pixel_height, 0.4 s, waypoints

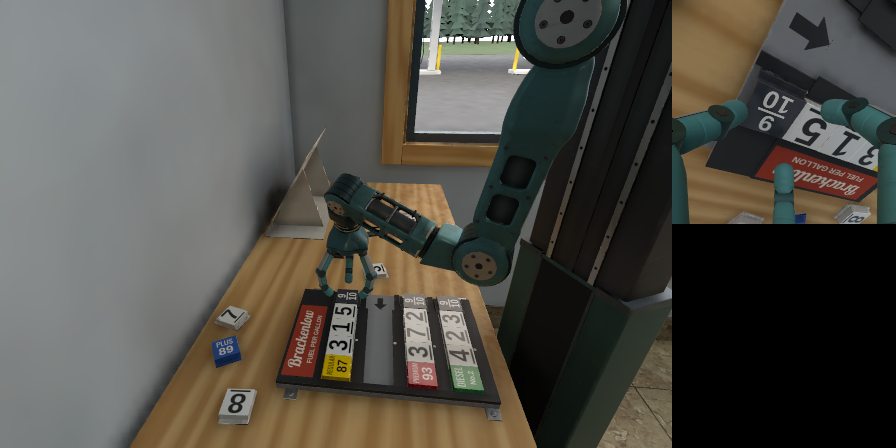R 18 510 662, -2 99 -17, -12 -17 -98, 68, tips 0 -42 152, 37 21 153, -37 21 152. Base. Camera 573, -1 47 89, 100 1 0

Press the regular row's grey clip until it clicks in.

R345297056492500501501t500500500i500500499m500500500 B500500500
